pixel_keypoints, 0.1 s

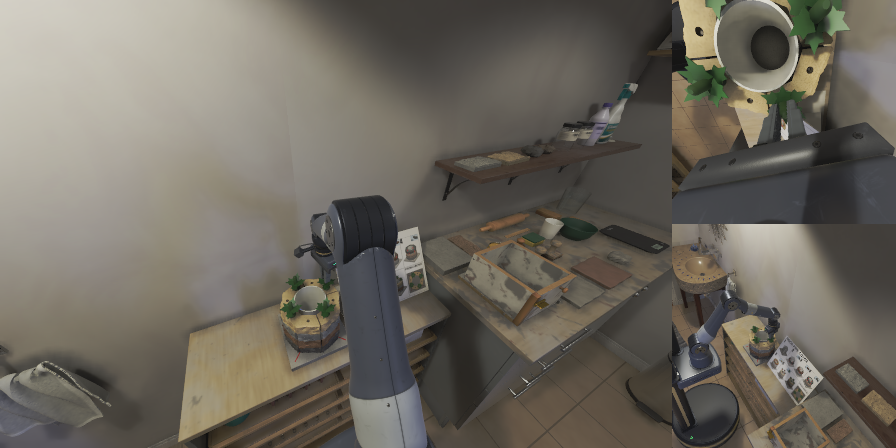R -38 189 802, 0 84 55, -58 -45 68, 12. Base. Camera 829, 0 -84 -54

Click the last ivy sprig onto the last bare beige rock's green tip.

R488539498492584492485572507 B500500500
